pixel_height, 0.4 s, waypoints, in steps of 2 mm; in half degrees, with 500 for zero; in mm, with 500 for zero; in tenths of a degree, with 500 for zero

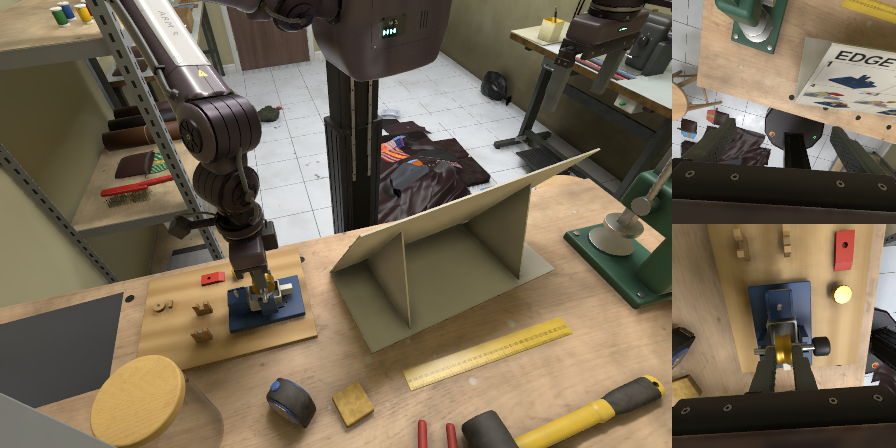R -161 484 359, 0 100 0, -24 0 97, 18. L 396 281 571, 0 100 0, -90 0 -44, 110. Base. Camera 1466, -4 71 71, 100 6 0

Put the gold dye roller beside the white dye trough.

R261279485500500500482 L574093592500500500500 B500500500
